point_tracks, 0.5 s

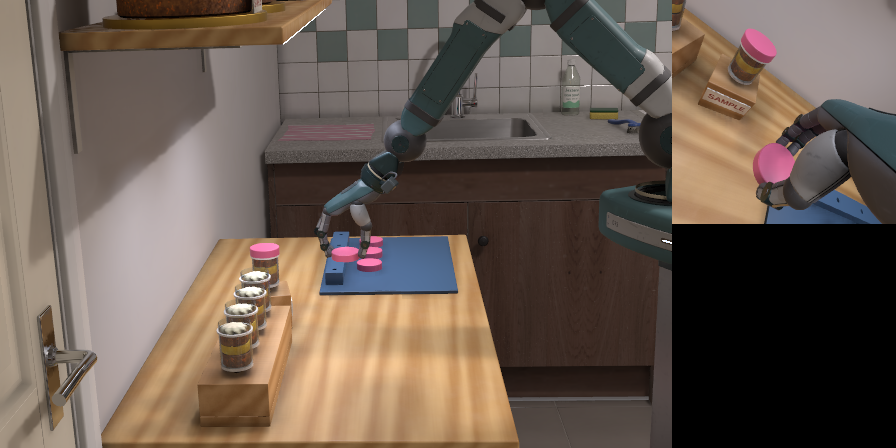R 18 49 1850, 3 96 26, -96 -5 29, 47, tips 15 16 124, 21 77 126, 4 78 125. Base. Camera 643, -3 -96 -26
0: (342.4, 186.4, 1.818)
1: (361.7, 250.2, 1.840)
2: (327.3, 248.2, 1.860)
3: (0.015, 0.016, 0.124)
4: (0.021, 0.077, 0.126)
5: (0.004, 0.078, 0.125)
base: (0.000, 0.000, 0.000)

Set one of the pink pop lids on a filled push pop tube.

0: (318.5, 179.7, 1.701)
1: (336.0, 246.8, 1.730)
2: (306.4, 246.9, 1.735)
3: (0.016, 0.023, 0.124)
4: (0.021, 0.073, 0.125)
5: (0.004, 0.076, 0.124)
